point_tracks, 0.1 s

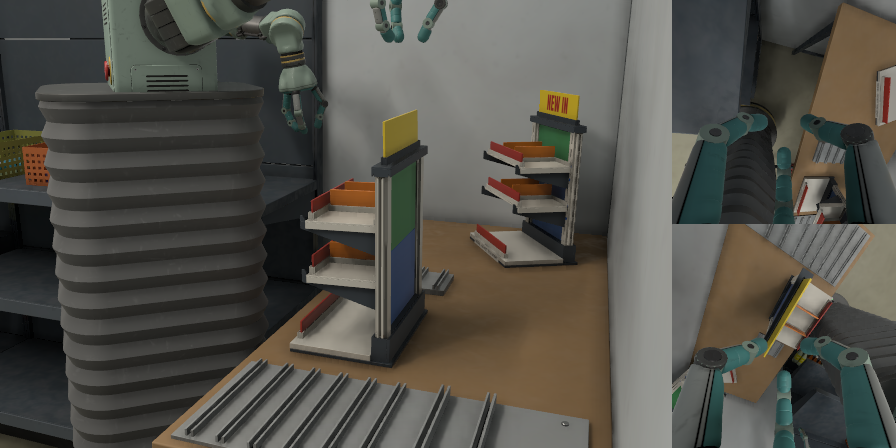R 106 -299 1082, 0 97 25, -94 -9 34, 44, tips 0 -30 147, 26 15 147, -26 15 146. L -75 -246 1734, 18 93 31, 91 -27 30, 44, tips 0 30 147, 26 -15 146, -26 -15 146. Base. Camera 1260, 0 -97 -25
0: (404.7, -49.9, 1.052)
1: (422.6, 31.8, 1.071)
2: (383.1, 32.0, 1.093)
3: (0.000, -0.030, 0.147)
4: (0.026, 0.015, 0.147)
5: (-0.026, 0.015, 0.146)
10: (295.6, 77.0, 1.697)
11: (316.7, 121.9, 1.744)
12: (293.1, 127.8, 1.725)
13: (0.000, 0.030, 0.147)
14: (0.026, -0.015, 0.146)
15: (-0.026, -0.015, 0.146)
base: (0.000, 0.000, 0.000)

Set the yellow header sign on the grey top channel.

done
